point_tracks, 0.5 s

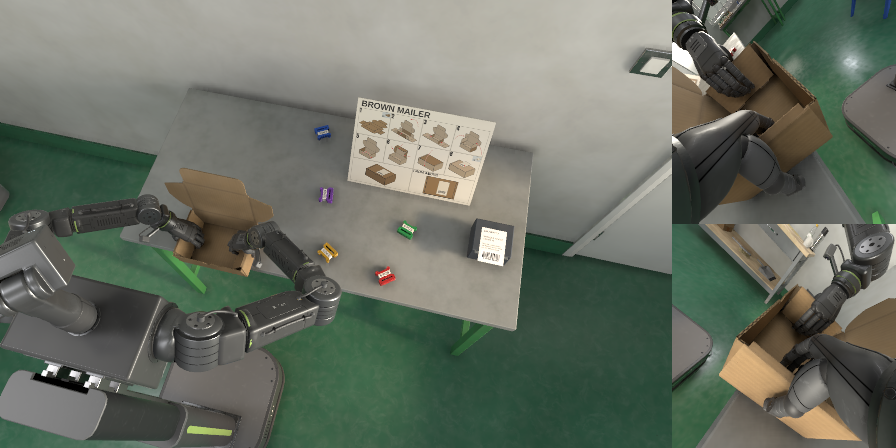R -290 92 1525, 3 41 91, -97 -22 13, 41, tips 13 11 104, 17 63 105, 4 65 105, -11 63 102, -23 64 92. L -480 62 1566, -12 39 91, -97 -25 -2, 48, tips 13 -9 104, 17 -72 105, 4 -69 105, -10 -67 102, -23 -67 91. Base. Camera 2237, -3 -41 -91
0: (235.0, 237.6, 1.416)
1: (252.4, 254.4, 1.521)
2: (234.3, 250.0, 1.529)
3: (0.013, 0.011, 0.104)
4: (0.017, 0.063, 0.105)
5: (0.004, 0.065, 0.105)
6: (-0.011, 0.063, 0.102)
7: (-0.023, 0.064, 0.092)
10: (181.2, 228.0, 1.456)
11: (177.1, 239.4, 1.565)
12: (197.6, 244.7, 1.566)
13: (0.013, -0.009, 0.104)
14: (0.017, -0.072, 0.105)
15: (0.004, -0.069, 0.105)
16: (-0.010, -0.067, 0.102)
17: (-0.023, -0.067, 0.091)
base: (0.000, 0.000, 0.000)

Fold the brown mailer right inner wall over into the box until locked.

0: (237.6, 238.4, 1.418)
1: (249.3, 254.0, 1.525)
2: (243.4, 252.5, 1.528)
3: (0.015, 0.041, 0.098)
4: (0.018, 0.047, 0.102)
5: (0.004, 0.056, 0.104)
6: (-0.011, 0.059, 0.101)
7: (-0.023, 0.058, 0.092)
10: (181.8, 228.6, 1.460)
11: (177.3, 239.8, 1.568)
12: (197.6, 245.1, 1.570)
13: (0.013, -0.010, 0.104)
16: (-0.010, -0.067, 0.103)
17: (-0.023, -0.068, 0.092)
